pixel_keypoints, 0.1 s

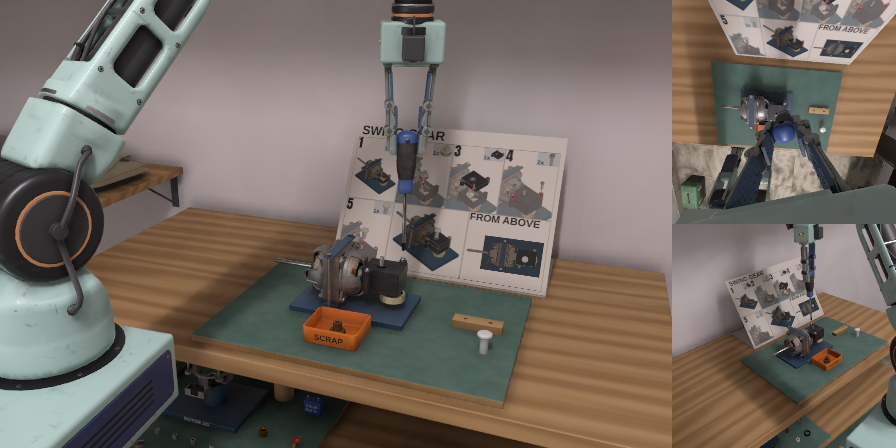R 113 -134 1051, -1 94 35, 100 2 -3, 31. Base. Camera 533, 0 -94 -34

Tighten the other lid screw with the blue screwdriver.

R573261501564376495574375505 B500500500
